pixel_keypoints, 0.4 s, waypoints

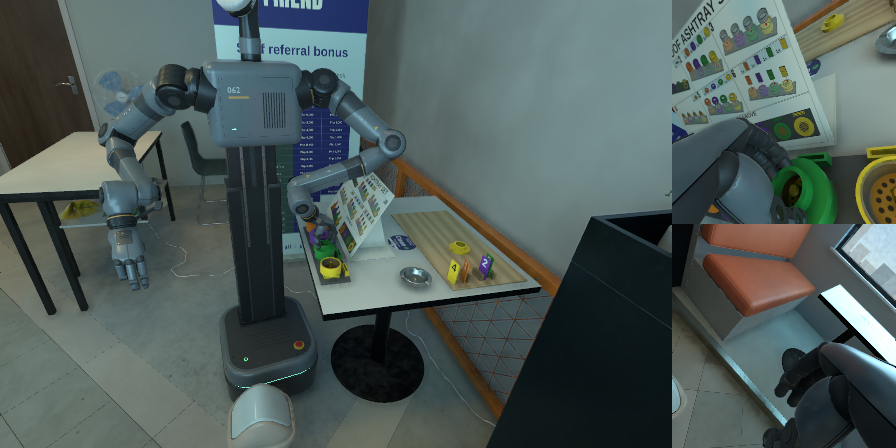R -506 141 884, -7 88 48, 45 45 -77, 34, tips 17 22 123, 26 72 125, 6 72 124, -13 40 67. L -42 67 1249, -5 87 49, -67 33 -66, 39, tips 17 -18 124, 26 -75 125, 6 -73 124, -14 -43 57. Base. Camera 1484, 5 -88 -48

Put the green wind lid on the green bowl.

R296520499306569503306590496t500500500i500500500r500500500 L489482500479529502495522498t500501500i500499500m500499500r500500500 B500500500
